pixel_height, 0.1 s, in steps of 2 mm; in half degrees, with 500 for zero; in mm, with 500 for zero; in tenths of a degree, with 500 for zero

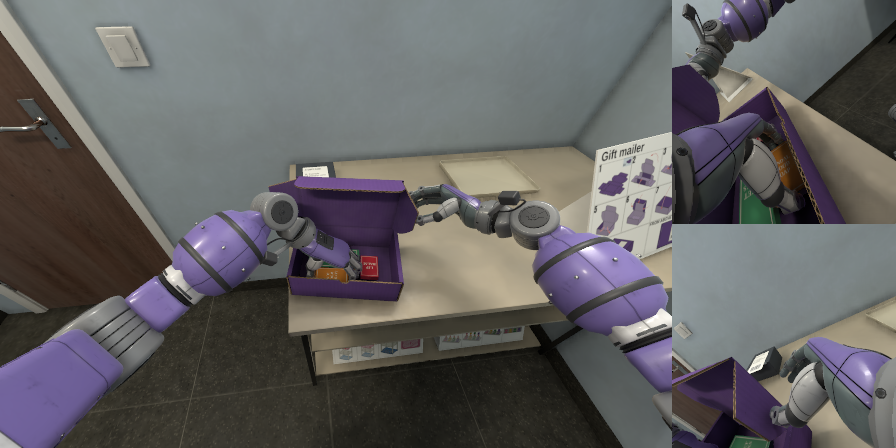R 166 395 429, -90 43 6, 6 0 100, 45, tips 13 18 124, 21 78 125, 4 78 125, -13 79 122. L -10 519 332, 0 100 1, -100 0 5, 71, tips 16 -4 124, 22 -89 125, 4 -90 124, -12 -90 121. Base. Camera 1357, 0 72 70, 100 0 0

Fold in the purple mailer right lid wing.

R397205484500500500505t503495501i500500500r500500500 L330279417500500500485t501478499i500511500m500507499r500503500 B500500500
